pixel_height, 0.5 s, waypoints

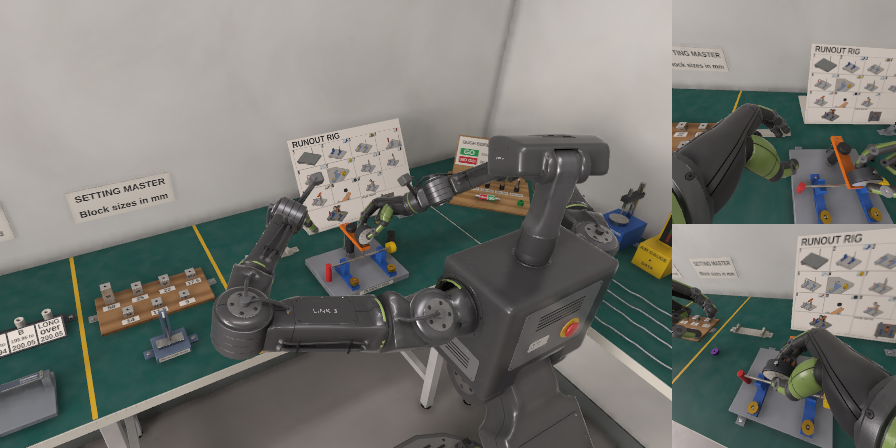R 98 732 1030, -57 75 -34, -48 3 88, 21, tips 16 27 125, 24 63 126, 7 64 125, -10 43 56, -22 42 51. L -59 678 980, 46 76 45, 69 1 -72, 43, tips 15 -18 124, 24 -75 125, 6 -76 125, -10 -40 66, -21 -39 59. Base. Camera 882, 1 57 82, 100 -2 0

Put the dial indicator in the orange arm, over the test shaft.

R365230150500500500520t499492500i500512500m500511500r500500508l500498507 L306223204500500500501t501500500i500499500m499500500r500500500l500500500 B500500500
